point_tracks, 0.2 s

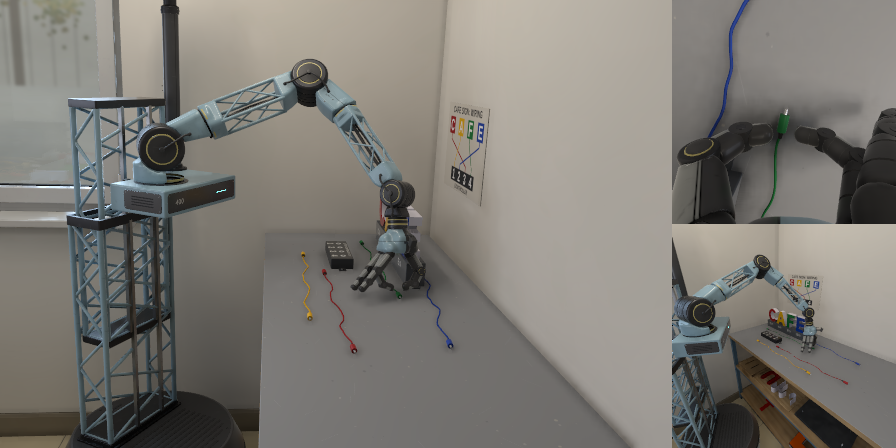R 181 190 1813, 0 100 -2, -95 0 -32, 26, tips 0 -26 158, 30 123 159, 0 23 160, -30 123 159. Base. Camera 630, 4 -97 -24
0: (396.9, 247.1, 1.816)
1: (404.2, 288.1, 1.821)
2: (389.9, 288.6, 1.806)
3: (0.000, -0.026, 0.158)
4: (0.030, 0.123, 0.159)
5: (0.000, 0.023, 0.160)
6: (-0.030, 0.123, 0.159)
base: (0.000, 0.000, 0.000)

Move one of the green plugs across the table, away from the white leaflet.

0: (396.3, 252.5, 1.819)
1: (403.8, 293.4, 1.824)
2: (389.5, 294.1, 1.809)
4: (0.030, 0.124, 0.157)
6: (-0.030, 0.124, 0.157)
